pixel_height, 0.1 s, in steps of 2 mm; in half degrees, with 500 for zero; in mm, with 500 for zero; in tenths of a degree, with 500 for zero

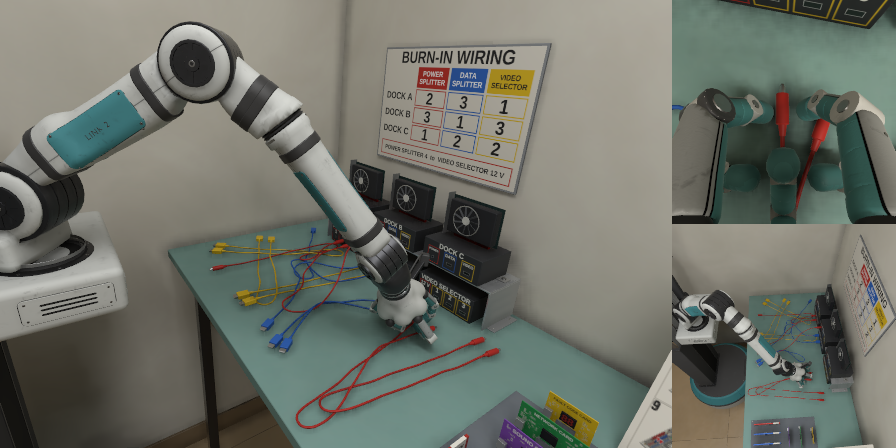R 193 495 701, 39 82 41, -2 46 -89, 35, tips 0 -28 145, 29 -9 147, 16 22 108, 12 -17 93, -26 -8 108. Base. Camera 1305, 2 36 93, 100 -6 0

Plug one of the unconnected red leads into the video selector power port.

R410325402500500500501t500499500i501500500m500500500r500500500l500500500 B500500500
